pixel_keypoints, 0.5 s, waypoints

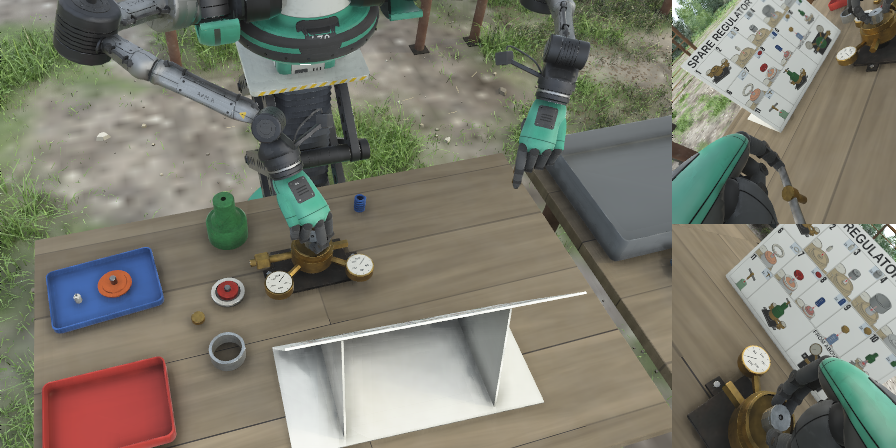R -43 23 1141, -4 64 76, 60 63 -50, 20, tips 14 29 124, 24 64 126, 6 63 126, -10 42 57, -22 42 51. L 348 -105 1205, -4 64 77, 32 -72 61, 43, tips 15 -8 125, 15 -85 125, 6 -45 63, -10 -43 56, -22 -42 51. Base. Camera 982, 4 -64 -76

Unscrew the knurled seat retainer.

R477448501469515493484518509t502516496i498489497m499491496r499500500l500500500 L700344501684403497680428505t501487500i501513499m500500500r500500500l501501500 B500500500
